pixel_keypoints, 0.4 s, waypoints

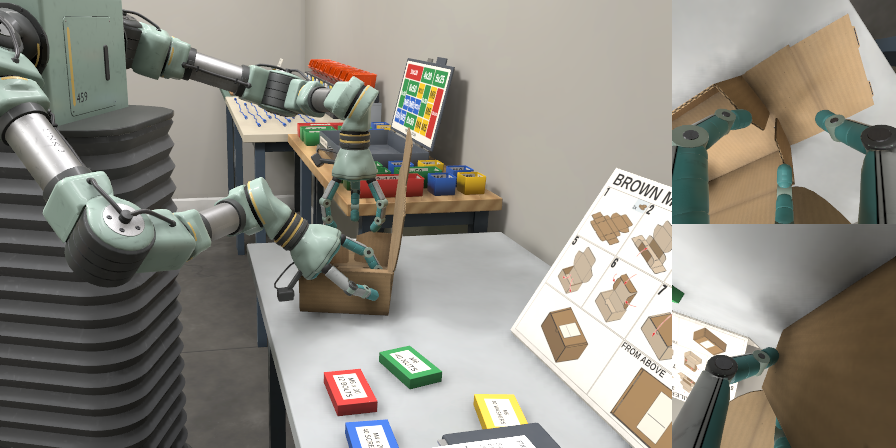R 58 108 1138, 80 58 17, 7 -37 93, 14, tips 0 -15 146, 12 8 146, -12 9 146. L 36 -5 1362, 0 96 28, 7 -28 96, 75, tips 0 45 147, 40 -23 146, -41 -23 146. Base. Camera 478, 2 -96 -29

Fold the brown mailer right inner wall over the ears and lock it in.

R476535499533601502534589498t500501500i500499500m499498500 L517413499516494487514507513t500484497i480511496m520511496
